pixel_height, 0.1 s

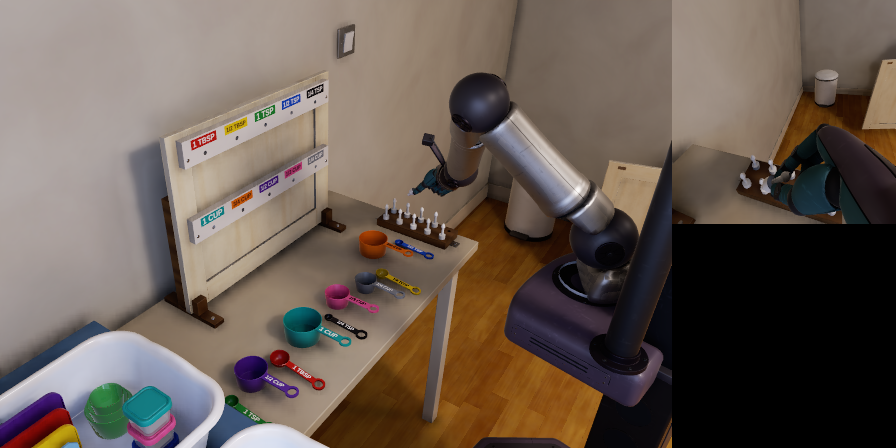R 228 732 1366, -56 74 37, 56 1 83, 0, tips 15 39 125, 16 56 126, 7 44 67, -10 42 59, -22 40 53. Base. Camera 904, 1 52 85, 100 -1 0

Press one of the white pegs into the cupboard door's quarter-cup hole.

R399185189516501523501t501506498i501494498m500500501r500500500l500500500
